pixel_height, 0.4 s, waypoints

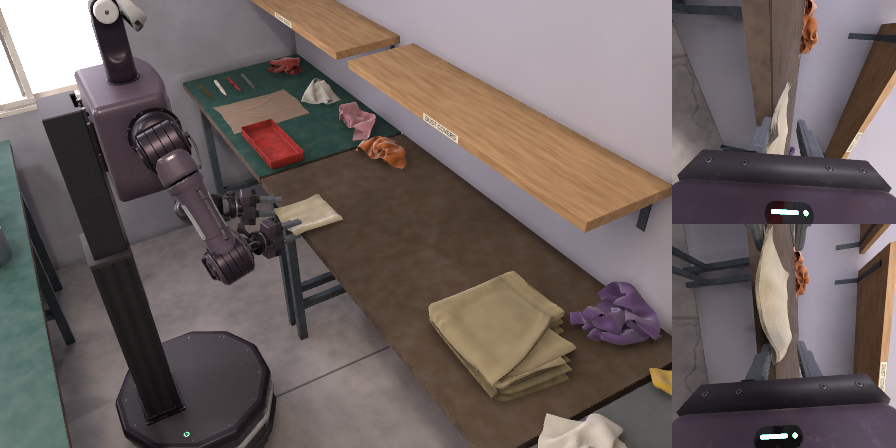R -198 1157 1550, 75 18 64, 13 -98 11, 36. L -263 1155 1676, 96 18 22, 17 -98 4, 36. Base. Camera 1176, -4 59 80, 100 7 0

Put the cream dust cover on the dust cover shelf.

R295228019500500500492 L277205021500500499494 B500500500
